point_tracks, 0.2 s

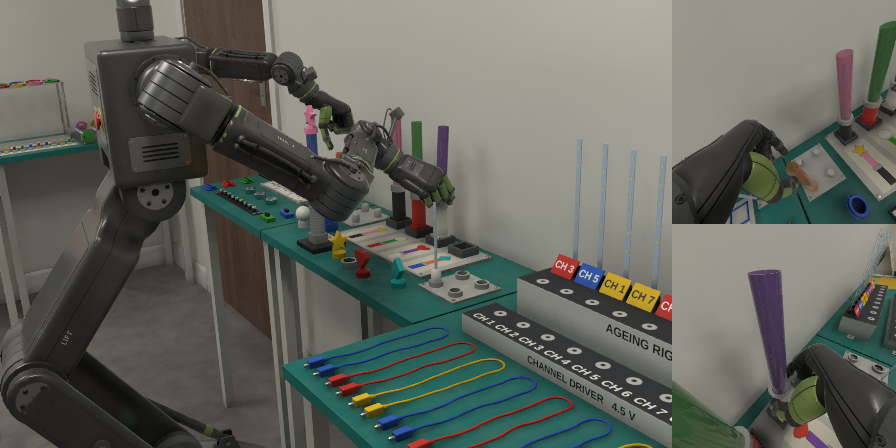R 227 -55 1727, 42 60 68, 77 16 -61, 18, tips 15 24 124, 15 69 125, 7 44 70, -10 40 62, -21 40 56. L 10 -200 1953, 14 98 12, -91 17 -38, 21, tips 15 -21 125, 16 -71 126, 6 -43 75, -10 -40 66, -21 -39 60. Base. Camera 1352, -6 -95 -31
0: (419.8, 162.1, 1.645)
1: (431.5, 196.5, 1.739)
2: (446.1, 198.9, 1.716)
3: (0.015, 0.024, 0.124)
4: (0.015, 0.069, 0.125)
5: (0.007, 0.044, 0.070)
6: (-0.010, 0.040, 0.062)
7: (-0.021, 0.040, 0.056)
10: (332.1, 93.4, 1.939)
11: (331.4, 143.1, 1.945)
12: (346.4, 140.9, 1.961)
13: (0.015, -0.021, 0.125)
14: (0.016, -0.071, 0.126)
15: (0.006, -0.043, 0.075)
16: (-0.010, -0.040, 0.066)
17: (-0.021, -0.039, 0.060)
base: (0.000, 0.000, 0.000)

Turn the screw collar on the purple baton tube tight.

0: (413.2, 160.7, 1.657)
1: (434.2, 196.4, 1.737)
2: (442.0, 198.3, 1.719)
3: (0.015, 0.025, 0.124)
4: (0.015, 0.068, 0.125)
5: (0.007, 0.044, 0.071)
6: (-0.010, 0.040, 0.064)
7: (-0.021, 0.040, 0.058)
10: (332.0, 93.4, 1.940)
11: (331.3, 143.1, 1.946)
12: (346.3, 140.9, 1.961)
14: (0.015, -0.071, 0.126)
